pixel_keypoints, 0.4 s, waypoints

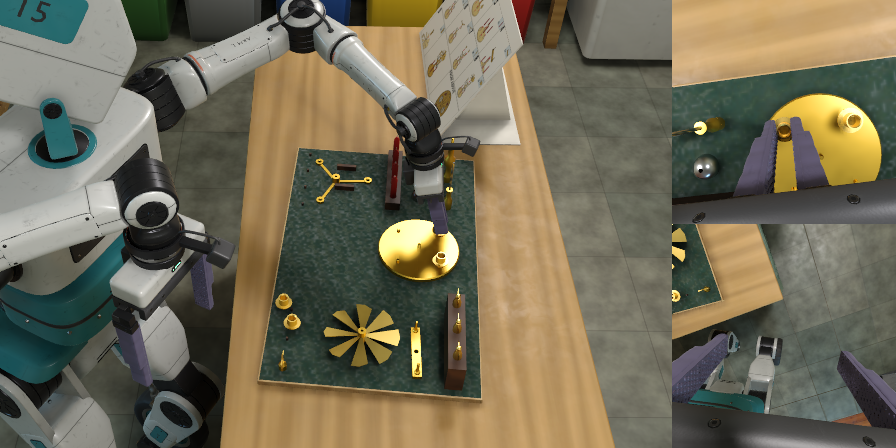R -211 146 1156, -2 69 72, -47 63 -62, 128. L 201 -2 1701, 23 68 69, -7 72 -69, 17. Base. Camera 2137, 2 -69 -72

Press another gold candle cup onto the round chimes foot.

R330577501372608501306729500 L592442510601513513602503506 B500500500
